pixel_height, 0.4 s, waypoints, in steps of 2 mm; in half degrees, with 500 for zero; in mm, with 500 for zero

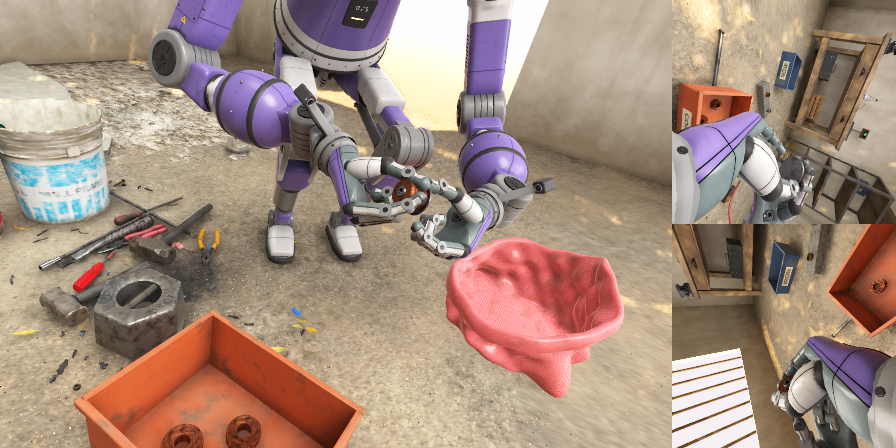R 128 183 385, 82 -32 -47, -16 66 -73, 0, tips 18 34 123, 18 52 122, 6 46 60, -11 43 56. L 149 209 406, -83 -50 -25, 17 -66 73, 27, tips 15 -18 124, 15 -77 126, 6 -44 75, -10 -40 66. Camera 652, 9 52 85, 99 -16 0

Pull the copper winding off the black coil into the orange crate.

R418194234t500531486i504477487m500499502 L425205222502498496503t500502500i500500500m500500500r500500500
